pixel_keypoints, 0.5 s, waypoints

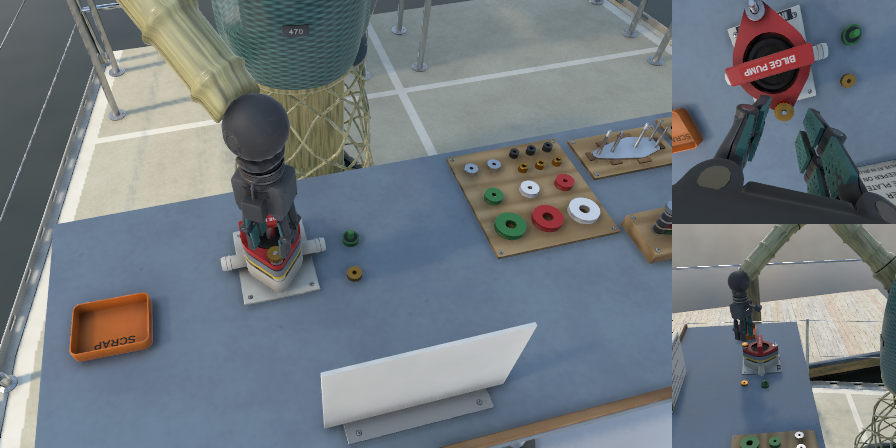R -102 19 898, 0 62 78, 95 24 -20, 41. Base. Camera 879, 0 -62 -78

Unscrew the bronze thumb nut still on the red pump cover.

R431471541422533537456546538 B500500500
